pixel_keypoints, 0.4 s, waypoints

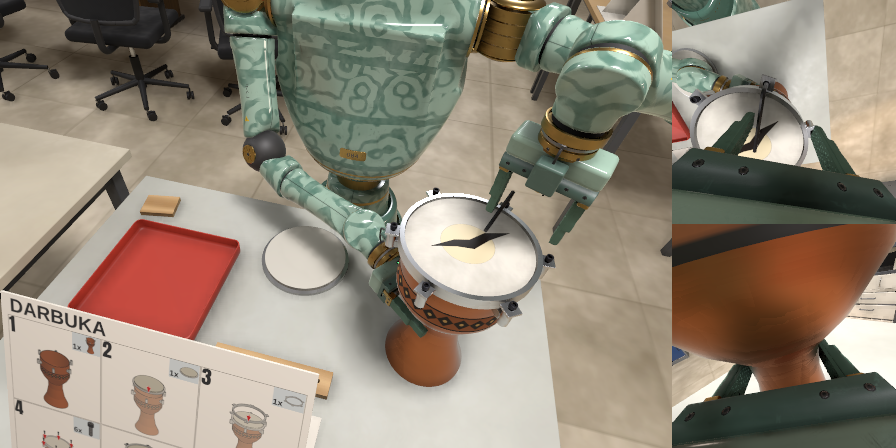R 174 152 702, 59 68 -45, -80 41 -44, 82. L 255 -8 563, -6 68 73, 78 48 -39, 80. Base. Camera 732, 5 -69 -72

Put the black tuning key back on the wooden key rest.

R556557500620613497582653503 L702358562706479568641433564 B500500500
